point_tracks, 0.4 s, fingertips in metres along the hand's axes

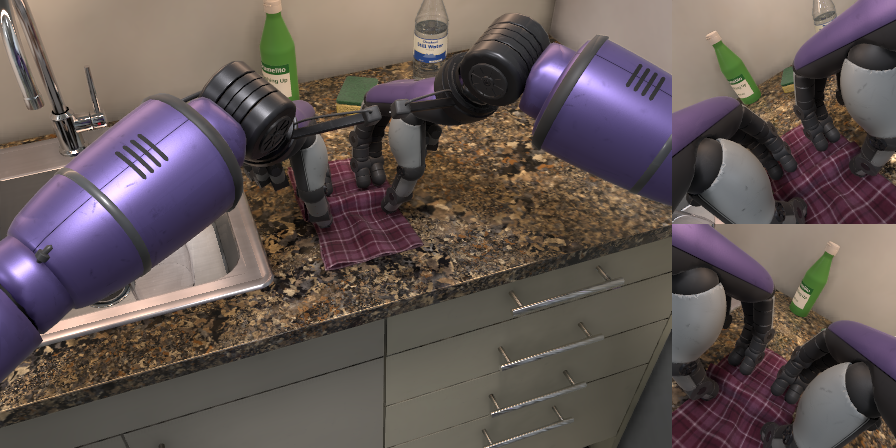R 73 -60 1083, -16 76 62, -40 -63 67, 44, tips 28 47 216, 41 116 219, 11 118 218, -17 71 111, -37 69 101. L -28 -37 1064, 24 67 70, 16 69 -71, 43, tips 28 -47 216, 41 -115 218, 11 -118 217, -17 -71 111, -37 -69 100. Camera 713, -4 -74 -67
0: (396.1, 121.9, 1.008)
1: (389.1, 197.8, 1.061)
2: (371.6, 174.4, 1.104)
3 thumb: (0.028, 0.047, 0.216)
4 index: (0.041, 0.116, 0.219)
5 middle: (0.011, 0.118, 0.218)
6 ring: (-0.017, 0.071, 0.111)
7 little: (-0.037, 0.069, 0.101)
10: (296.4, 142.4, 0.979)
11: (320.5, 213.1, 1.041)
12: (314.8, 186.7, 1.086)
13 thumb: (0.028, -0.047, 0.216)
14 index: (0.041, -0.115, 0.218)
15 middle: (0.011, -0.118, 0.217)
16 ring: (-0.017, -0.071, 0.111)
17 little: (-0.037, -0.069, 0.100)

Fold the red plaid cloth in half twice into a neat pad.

0: (396.8, 123.6, 1.010)
1: (388.8, 198.0, 1.065)
2: (373.1, 176.7, 1.104)
3 thumb: (0.027, 0.048, 0.217)
4 index: (0.041, 0.112, 0.218)
5 middle: (0.011, 0.113, 0.218)
6 ring: (-0.017, 0.072, 0.103)
7 little: (-0.037, 0.071, 0.094)
10: (295.9, 144.2, 0.981)
11: (319.8, 214.1, 1.044)
12: (314.2, 188.7, 1.087)
13 thumb: (0.027, -0.046, 0.216)
14 index: (0.041, -0.112, 0.219)
15 middle: (0.011, -0.115, 0.218)
16 ring: (-0.017, -0.072, 0.104)
17 little: (-0.036, -0.071, 0.094)
